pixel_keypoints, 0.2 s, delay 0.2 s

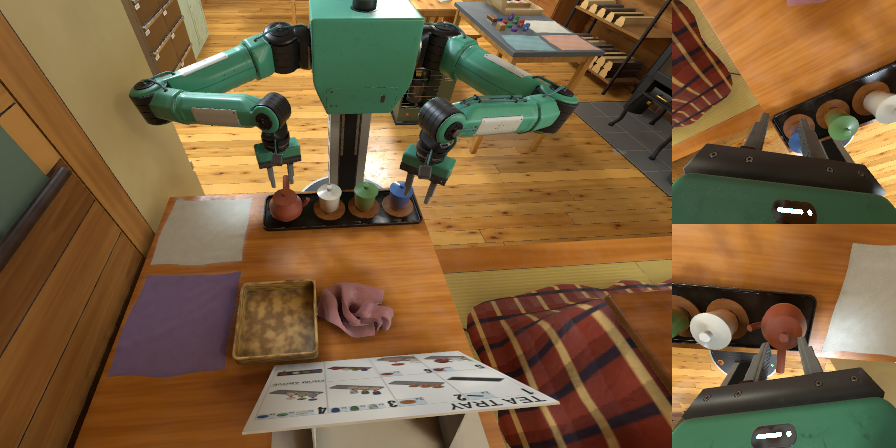R -153 -122 859, -2 64 76, -94 24 -24, 40. L 208 -76 774, -2 64 77, -85 -42 32, 43. Base. Camera 725, 2 -65 -76

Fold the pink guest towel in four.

R439388455456438462434447459 L577436455556480466577501454
